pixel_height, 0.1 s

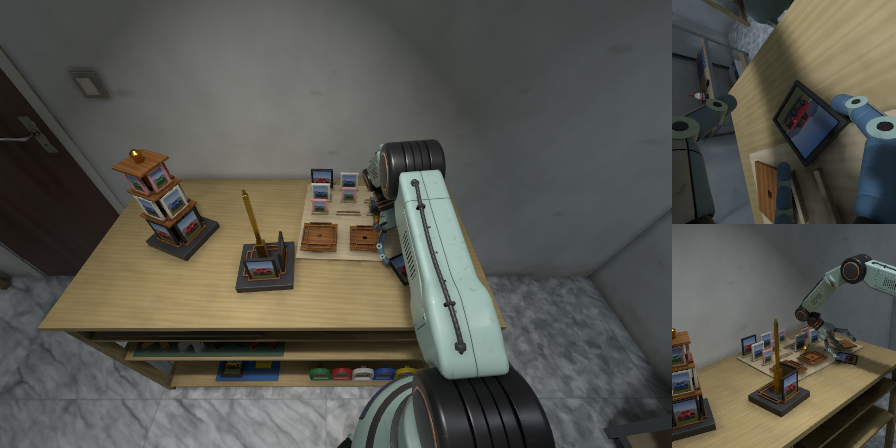R 216 696 519, 36 66 -65, -25 74 62, 112, tips 0 -64 147, 55 32 146, -56 32 147. Base. Head -34 47. Camera 764, 0 73 68, 100 0 0

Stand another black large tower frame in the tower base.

R405255055500500501485t500504501i495497501m504497501 B500500500
